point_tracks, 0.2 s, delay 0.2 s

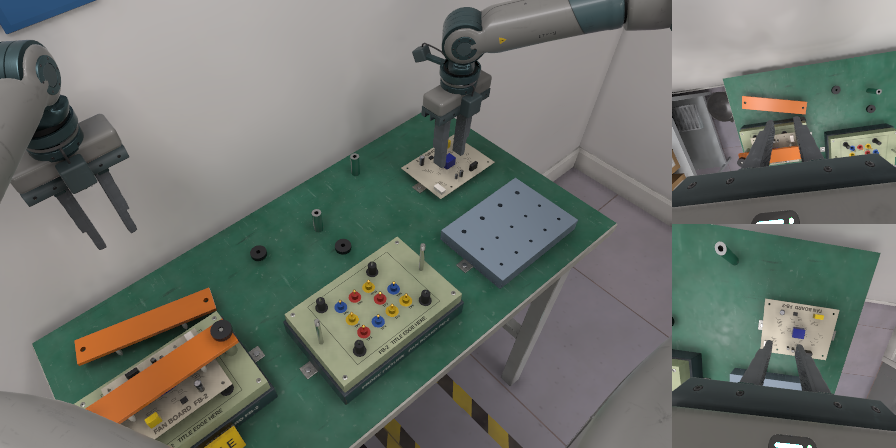R 228 -141 1053, 7 64 76, 79 -50 35, 42. L -319 9 749, 7 63 77, 79 -51 34, 35. Base. Camera 819, -7 -63 -77
0: (454.6, 104.1, 0.961)
1: (437.1, 160.1, 1.042)
2: (459.4, 145.9, 1.064)
10: (73.6, 169.8, 0.656)
11: (129.8, 219.7, 0.758)
12: (93.4, 239.5, 0.739)
base: (0.000, 0.000, 0.000)

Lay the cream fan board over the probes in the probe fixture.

0: (455.7, 99.8, 0.995)
1: (438.6, 153.9, 1.076)
2: (460.1, 140.1, 1.098)
10: (73.5, 169.9, 0.656)
11: (129.8, 219.8, 0.758)
12: (93.4, 239.6, 0.739)
